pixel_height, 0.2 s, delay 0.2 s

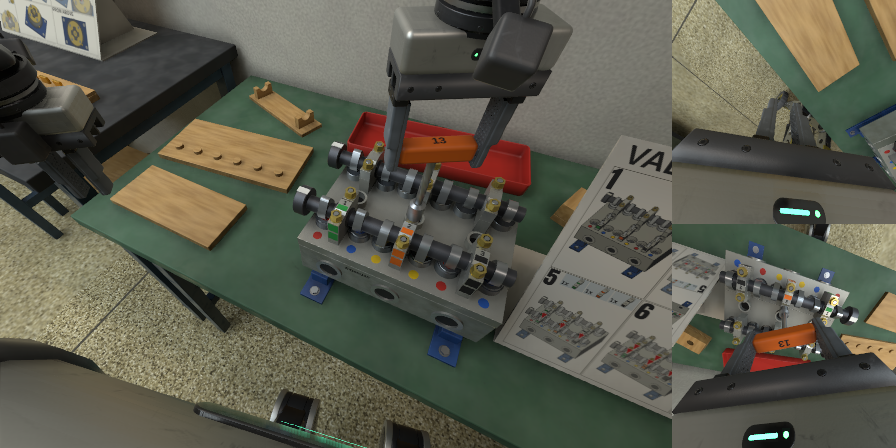R 99 201 237, 0 100 0, -100 0 -6, 76. L -323 289 278, 0 100 0, 98 0 19, 20. Base. Head 14 53. Camera 461, 0 80 60, 100 0 0

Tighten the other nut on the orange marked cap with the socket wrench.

R433154258500509500490 L090185172 B500500500
